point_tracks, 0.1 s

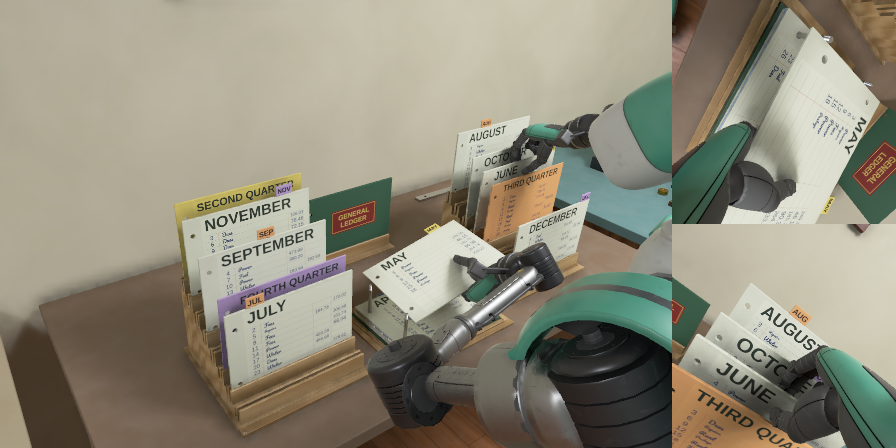R 416 -130 1284, -23 67 71, -52 -70 49, 11, tips 15 34 124, 23 60 125, 6 60 125, -10 40 66, -22 39 59. L 239 79 1136, -33 -44 84, 16 -90 -41, 0, tips 14 -39 124, 21 -56 125, 3 -50 125, -12 -45 120, -28 -48 109. Base. Camera 738, 2 -88 -48
0: (547.4, 122.3, 1.200)
1: (525.7, 169.4, 1.277)
2: (516.2, 160.3, 1.292)
3: (0.015, 0.034, 0.124)
4: (0.023, 0.060, 0.125)
5: (0.006, 0.060, 0.125)
6: (-0.010, 0.040, 0.066)
7: (-0.022, 0.039, 0.059)
10: (489.5, 295.9, 1.036)
11: (457.1, 258.6, 1.132)
12: (454.6, 267.4, 1.140)
13: (0.014, -0.039, 0.124)
14: (0.021, -0.056, 0.125)
15: (0.003, -0.050, 0.125)
16: (-0.012, -0.045, 0.120)
17: (-0.028, -0.048, 0.109)
base: (0.000, 0.000, 0.000)

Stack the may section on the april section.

0: (546.9, 122.0, 1.198)
1: (525.3, 169.1, 1.275)
2: (515.8, 160.1, 1.290)
5: (0.006, 0.059, 0.125)
7: (-0.021, 0.040, 0.059)
10: (489.5, 296.7, 1.035)
11: (456.5, 259.6, 1.131)
12: (454.0, 268.5, 1.139)
13: (0.010, -0.071, 0.108)
14: (0.019, -0.035, 0.116)
15: (0.005, -0.042, 0.121)
16: (-0.011, -0.042, 0.119)
